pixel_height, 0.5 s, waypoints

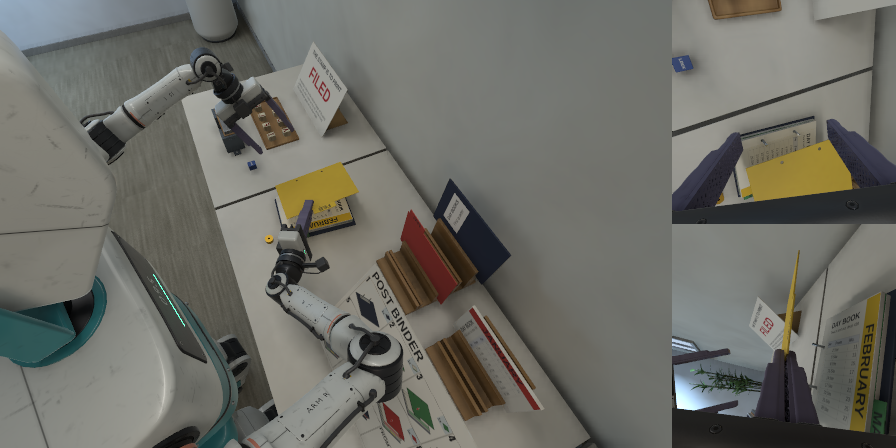R -82 761 515, 18 13 97, 16 97 -16, 1. L -186 701 711, 46 89 -1, 83 -43 35, 102. Base. Camera 887, -1 86 51, 100 1 0

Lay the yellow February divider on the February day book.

R304214075504509512499 L273137186 B500500500
